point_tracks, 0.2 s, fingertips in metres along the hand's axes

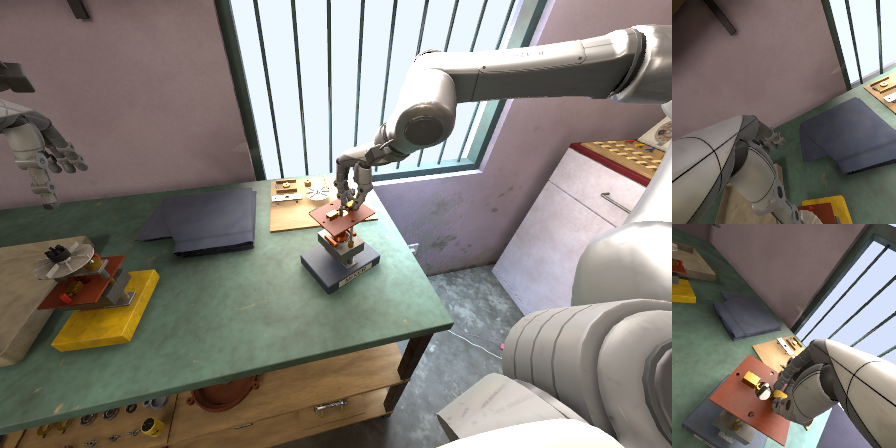R 33 -48 538, -5 77 64, -62 -52 58, 9, tips 17 38 134, 26 64 136, 7 63 134, -11 47 60. L -446 -72 419, 0 76 65, 46 58 -67, 104, tips 9 10 133, 25 -112 135, 6 -113 135, -11 -113 131. Base. Head -27 41. Camera 496, 0 -76 -65
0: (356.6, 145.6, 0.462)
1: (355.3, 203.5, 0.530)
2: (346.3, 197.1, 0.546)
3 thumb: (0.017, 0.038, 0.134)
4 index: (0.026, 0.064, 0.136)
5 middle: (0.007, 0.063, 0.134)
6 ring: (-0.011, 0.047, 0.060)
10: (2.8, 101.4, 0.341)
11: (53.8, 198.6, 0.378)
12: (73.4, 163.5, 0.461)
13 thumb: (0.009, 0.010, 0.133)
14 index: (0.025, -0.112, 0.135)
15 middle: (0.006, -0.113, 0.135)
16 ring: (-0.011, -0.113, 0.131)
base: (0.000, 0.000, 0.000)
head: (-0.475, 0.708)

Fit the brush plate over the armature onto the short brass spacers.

0: (357.9, 145.4, 0.464)
1: (353.6, 202.6, 0.533)
2: (347.4, 198.1, 0.545)
3 thumb: (0.017, 0.054, 0.129)
4 index: (0.024, 0.055, 0.133)
5 middle: (0.007, 0.056, 0.131)
6 ring: (-0.011, 0.046, 0.061)
10: (2.6, 101.4, 0.341)
11: (53.8, 198.6, 0.378)
12: (73.4, 163.5, 0.461)
